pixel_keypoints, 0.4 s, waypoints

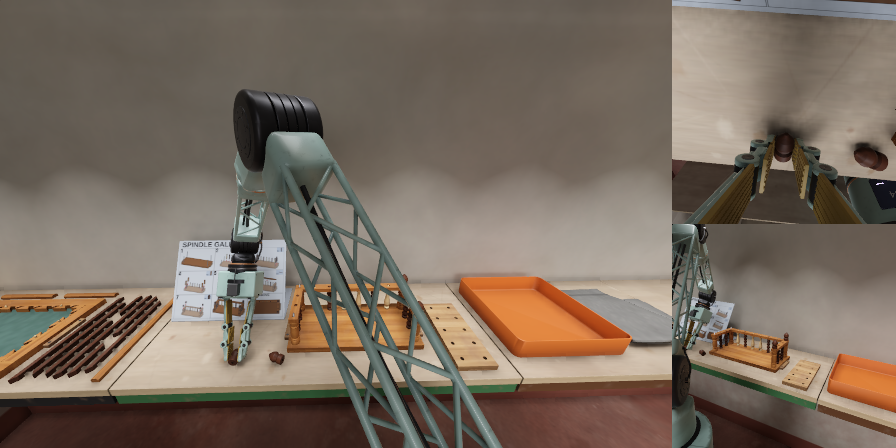R -309 389 688, -2 98 -18, 100 1 -3, 28. Base. Head -21 20. Camera 1482, 0 -94 -34

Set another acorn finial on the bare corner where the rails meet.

R402621492396682494402683496
